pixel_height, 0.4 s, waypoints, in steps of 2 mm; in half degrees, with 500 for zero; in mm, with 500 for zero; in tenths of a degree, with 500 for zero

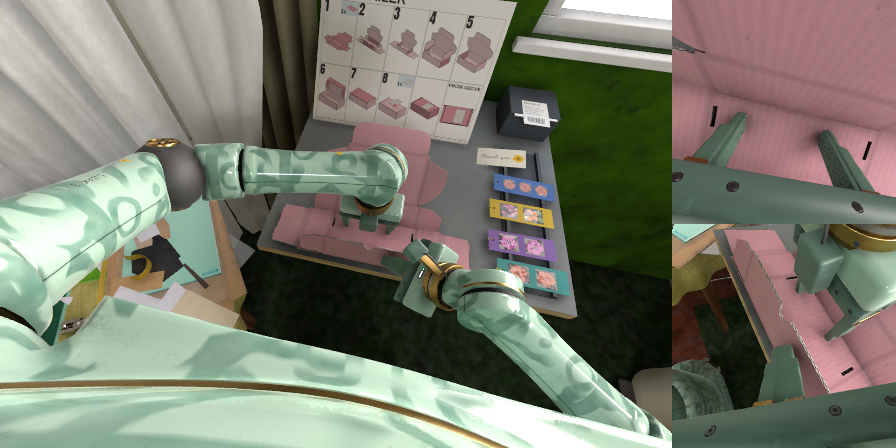R 101 524 211, -46 70 55, 46 -34 82, 0. L 69 555 311, 3 99 14, 98 0 -21, 80. Base. Camera 1374, 0 87 49, 100 0 0

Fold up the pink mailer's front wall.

R391252421501501500500 L366227404500501501501 B500500500
